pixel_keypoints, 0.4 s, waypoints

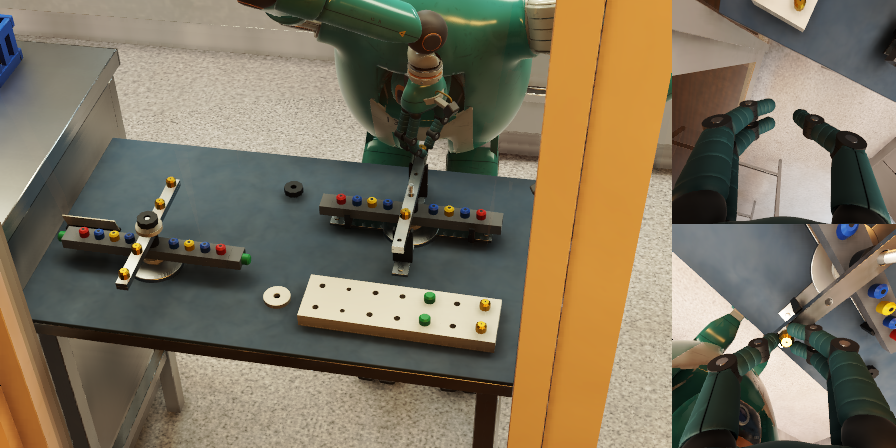R 157 -143 1966, 3 75 66, -78 43 -46, 10, tips 0 -14 145, 12 12 146, -12 14 146. L 370 31 1680, 3 77 64, -16 -63 76, 19, tips 0 19 145, 12 -17 147, -12 -17 146. Base. Camera 1303, -4 -75 -66

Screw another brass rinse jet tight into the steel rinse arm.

R586298501589373503582389498t500497500i500504500m500502500 L746437500732516501741543499t500500500i500500500m500500500 B500500500
